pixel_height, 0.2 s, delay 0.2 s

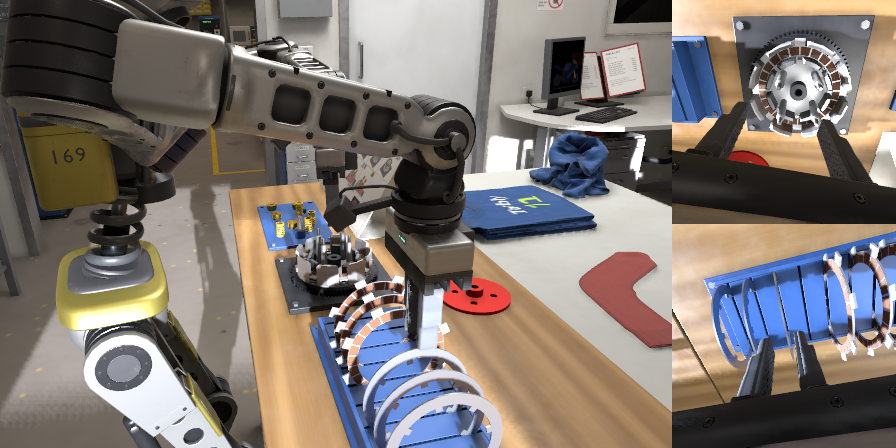R 84 309 468, 0 100 0, -24 0 97, 22. L -10 324 859, 4 100 -8, 0 8 100, 73. Base. Camera 468, -1 37 93, 100 2 0

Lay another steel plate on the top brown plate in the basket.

R420330156500500500500 L333211143500500500493 B500500500
